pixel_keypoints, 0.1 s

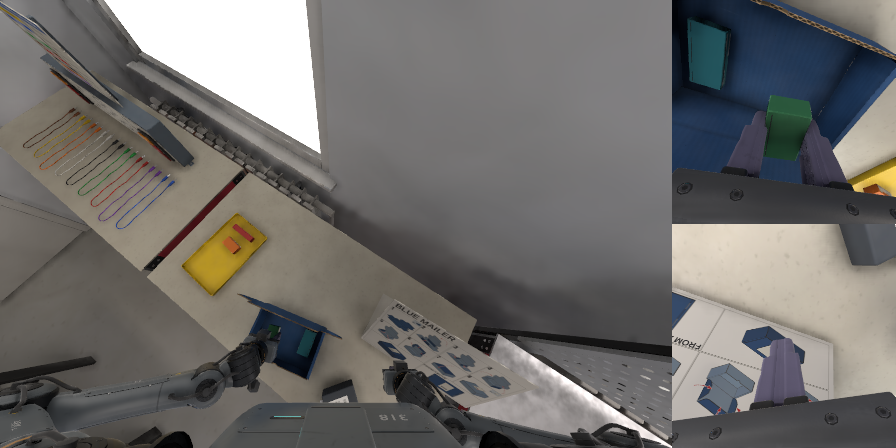R 177 459 693, 0 36 93, -100 0 0, 0. L -217 378 757, 5 14 99, -98 -20 8, 35. Base. Head 0 69. Camera 967, 0 -36 -93

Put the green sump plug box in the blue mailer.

R567737500561719500552719500 L435697493446671492451675495 B500500500
